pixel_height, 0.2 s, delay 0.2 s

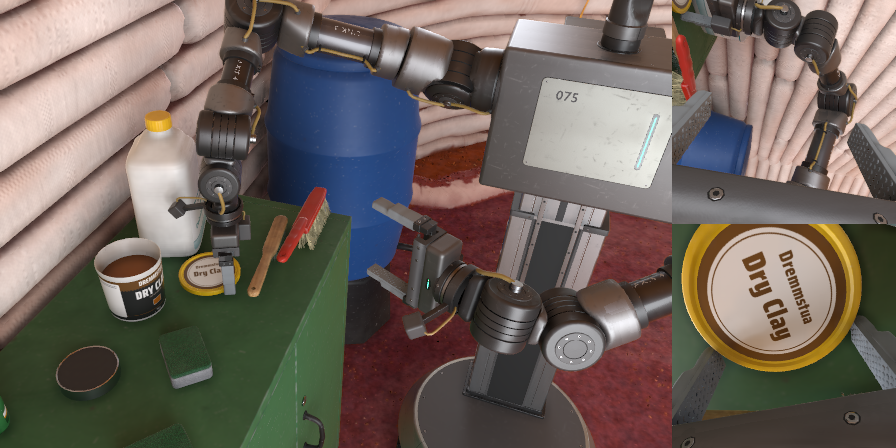R -181 748 878, 0 100 0, -15 0 99, 101. L 79 523 685, -71 0 71, 0 -100 0, 110. Camera 768, 2 59 81, 100 -3 0

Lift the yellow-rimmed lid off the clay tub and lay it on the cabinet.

R229270013500500500509 L379239245
